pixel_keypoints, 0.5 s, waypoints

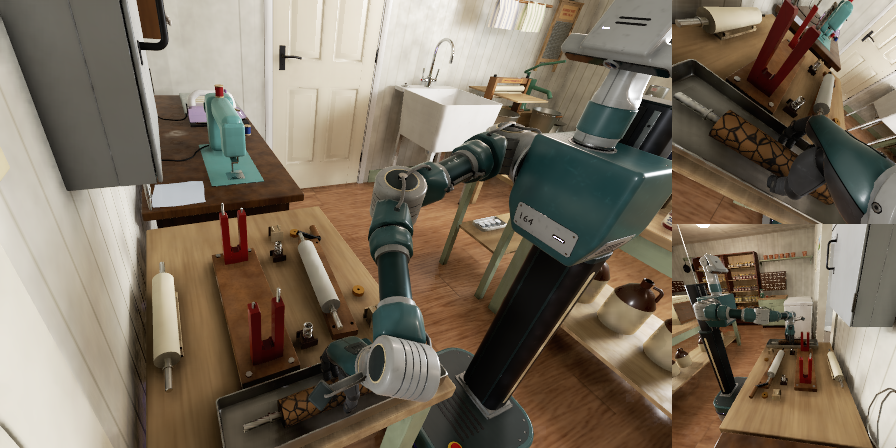R 6 292 595, -10 84 53, -42 -52 74, 50, tips 15 13 124, 24 79 125, 7 79 126, -10 42 60, -22 40 55. Base. Camera 1339, 10 -83 -55

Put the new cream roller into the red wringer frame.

R503556370507670380476622379t500497500i500505500m500505500r500499506l500498505 B500500500
